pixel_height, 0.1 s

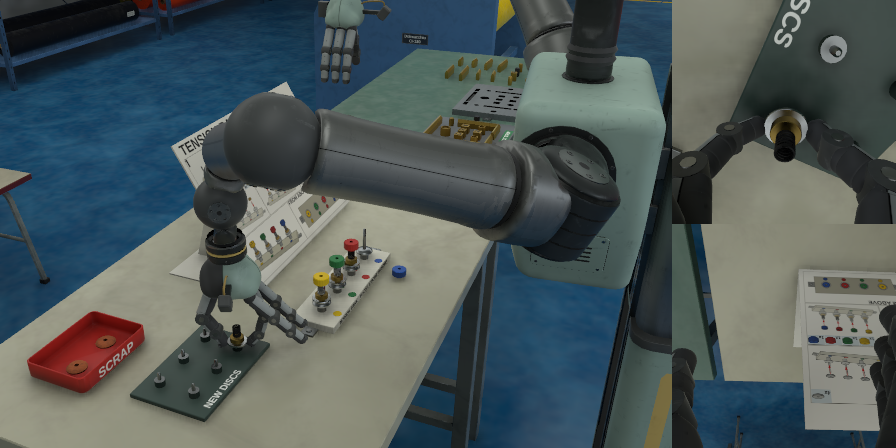R 17 397 1493, 0 100 0, -30 0 -95, 126, tips 0 -75 145, 23 74 147, 0 74 147, -23 74 147. L -161 671 913, 3 100 -1, -100 3 2, 27, tips 0 24 145, 23 -103 129, 0 -20 148, -23 -100 132. Base. Camera 701, 0 46 89, 100 1 0

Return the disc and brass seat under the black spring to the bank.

R345065304500500500500 L237335031500500500484t500495498i500504504m500507497r500502501 B500500500
